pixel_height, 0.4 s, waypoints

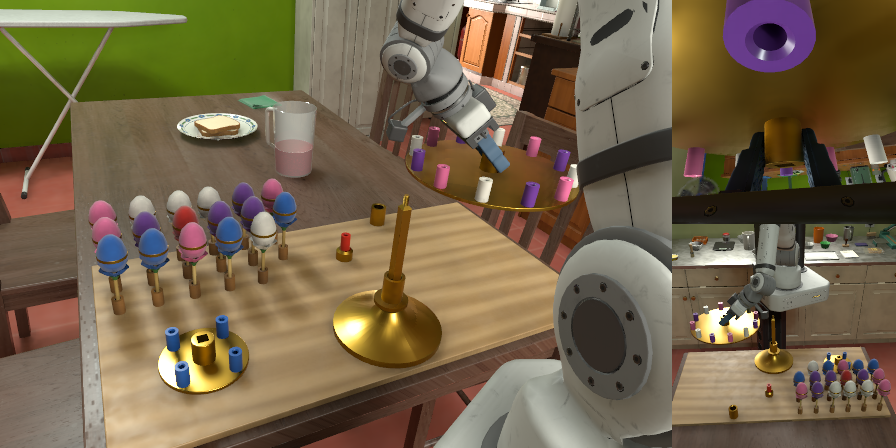R 264 274 721, 69 71 14, -20 0 98, 32. Base. Camera 535, 3 49 87, 100 -7 0

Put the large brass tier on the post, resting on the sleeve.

R434155296500499499468 B500500500
